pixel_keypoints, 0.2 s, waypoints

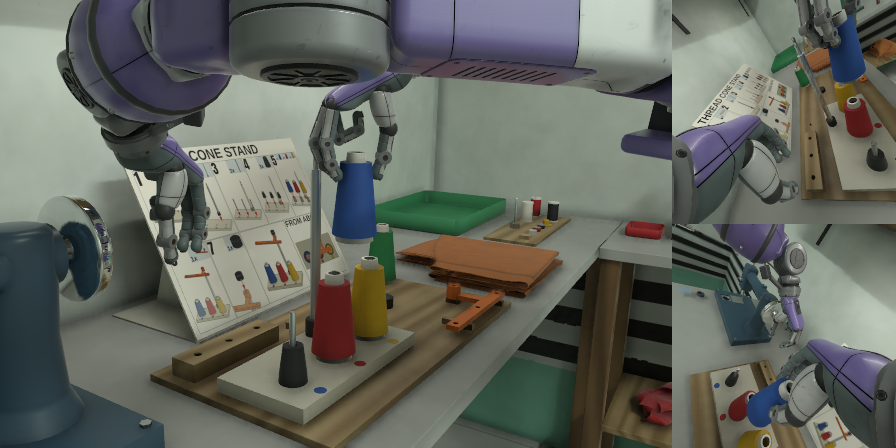R 24 -68 744, -1 98 22, -100 1 -9, 35, tips 15 21 125, 24 70 126, 6 72 125, -10 42 56. L -180 26 705, -1 98 21, -17 21 -96, 35, tips 15 -22 124, 24 -72 125, 6 -72 125, -10 -40 66. Base. Camera 360, 1 -98 -21

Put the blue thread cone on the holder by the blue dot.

R466290406484453409449453410t501511498i499494499m500495499r500499501 L340377500335540500354523500t500500500i500500500m500500500r500500501 B500500500
